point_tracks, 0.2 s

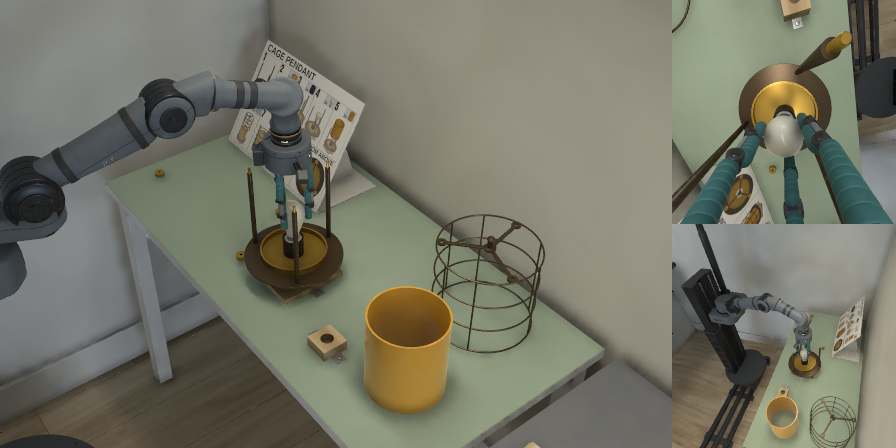R -96 -22 1874, 2 77 63, -42 58 -70, 56. Base. Camera 1333, -1 -78 -63
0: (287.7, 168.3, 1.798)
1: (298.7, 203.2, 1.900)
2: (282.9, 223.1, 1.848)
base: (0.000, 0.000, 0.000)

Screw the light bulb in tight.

0: (288.0, 168.3, 1.798)
1: (304.0, 206.9, 1.890)
2: (277.6, 219.2, 1.858)
